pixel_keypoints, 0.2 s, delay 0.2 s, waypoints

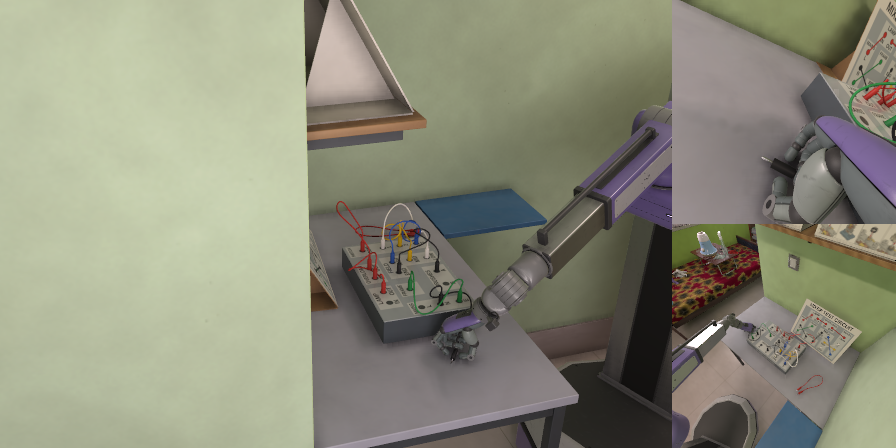R 283 321 1813, -1 93 37, -92 -15 36, 8, tips 18 29 104, 18 66 104, 6 36 87, -9 31 79, -18 32 71. Base. Camera 1928, 0 -88 -47

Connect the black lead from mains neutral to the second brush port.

R619633500621699501613697500t499504499i500493499m500500500r500500499l500500499 B500500500
